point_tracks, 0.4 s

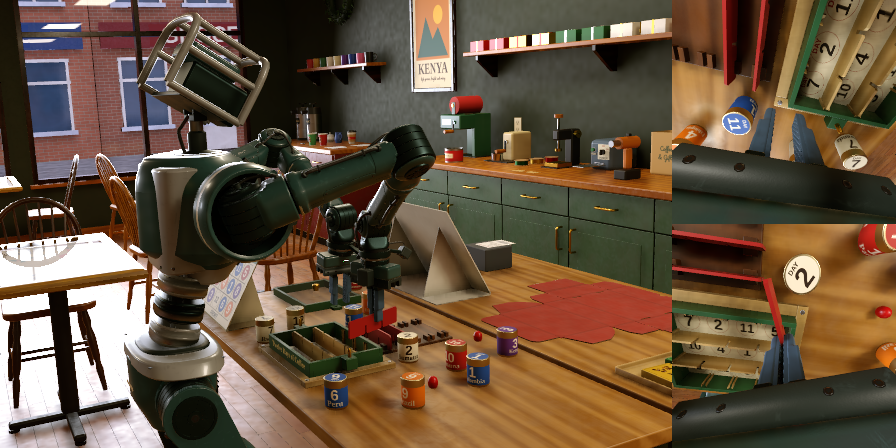R 90 204 1697, 3 98 18, 73 10 -67, 3. L 10 184 1882, -2 96 28, -89 11 -44, 22. Base. Camera 621, -4 -98 -18
0: (374.1, 262.1, 1.675)
1: (371.3, 313.5, 1.705)
2: (379.0, 315.3, 1.690)
10: (339.9, 251.4, 1.849)
11: (331.5, 298.8, 1.873)
12: (346.7, 296.1, 1.892)
base: (0.000, 0.000, 0.000)

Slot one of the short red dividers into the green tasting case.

0: (346.1, 264.4, 1.678)
1: (344.8, 315.5, 1.708)
2: (349.5, 317.8, 1.691)
10: (375.2, 252.6, 1.831)
11: (368.7, 301.8, 1.844)
12: (383.7, 299.0, 1.863)
